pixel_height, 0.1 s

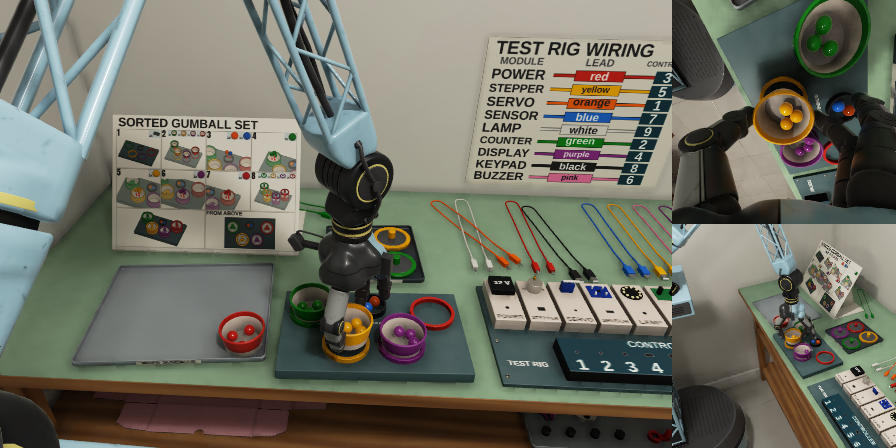R 28 594 621, 0 100 1, 40 -1 92, 69, tips 0 -48 176, 30 95 176, 0 44 178, -30 94 176. Camera 679, 1 54 84, 100 -1 0

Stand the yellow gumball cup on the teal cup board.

R347322079500500500485t500510499i500500500m500484498r500500500
